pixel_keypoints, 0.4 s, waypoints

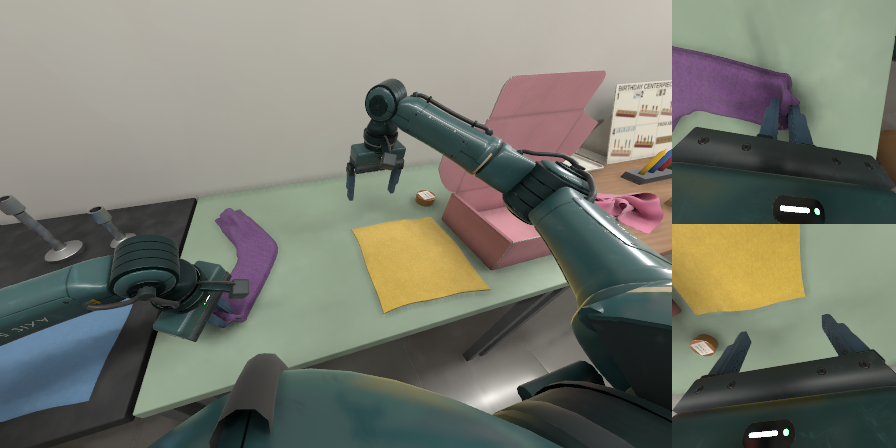R 89 -83 563, -2 69 72, -96 19 -20, 100. L -220 180 436, 4 62 79, -22 77 -60, 14. Base. Head -16 42. Camera 1239, 0 -75 -67

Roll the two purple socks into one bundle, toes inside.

R541382503556444502512455502 L366526536385599493393583490 B500500500
